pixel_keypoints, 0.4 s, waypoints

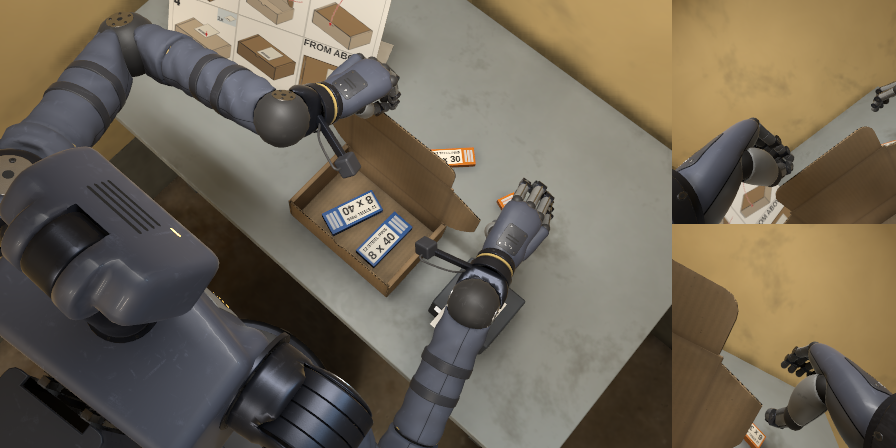R 283 -29 1213, 22 -28 93, 54 -76 -36, 65, tips 15 7 124, 21 86 125, 4 87 126, -12 87 122, -28 89 109. L 76 -181 1132, 33 8 94, -70 69 18, 0, tips 15 -41 124, 21 -51 126, 4 -50 125, -12 -51 122, -28 -53 110. Base. Camera 1332, 0 -33 -94

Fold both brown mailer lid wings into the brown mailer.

R674503500659499499690443501t500500500i500500500r500500500l500500500 L526304520545339518554325518t501497499i500503499m500500500r500499500l500500500 B500500500
